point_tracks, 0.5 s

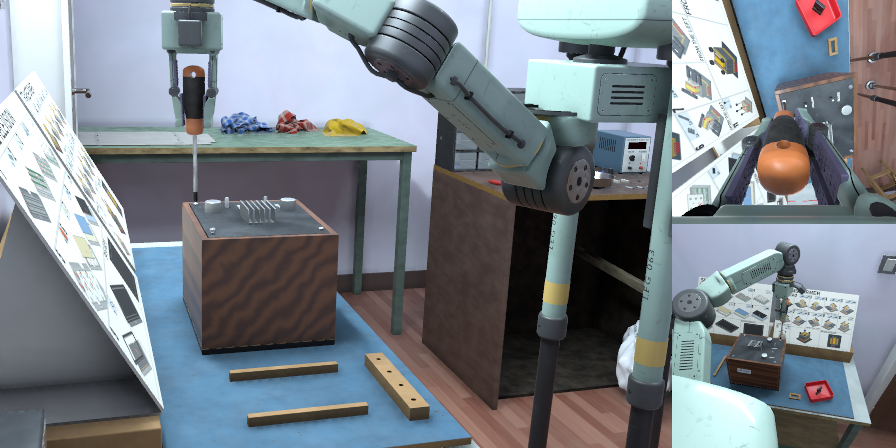R -211 -163 1202, -3 97 23, 100 1 7, 29. Base. Camera 441, 4 -97 -24
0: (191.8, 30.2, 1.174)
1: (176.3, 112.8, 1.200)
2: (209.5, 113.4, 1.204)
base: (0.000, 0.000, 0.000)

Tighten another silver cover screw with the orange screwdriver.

0: (192.8, 34.2, 1.177)
1: (187.7, 116.4, 1.208)
2: (199.6, 117.2, 1.201)
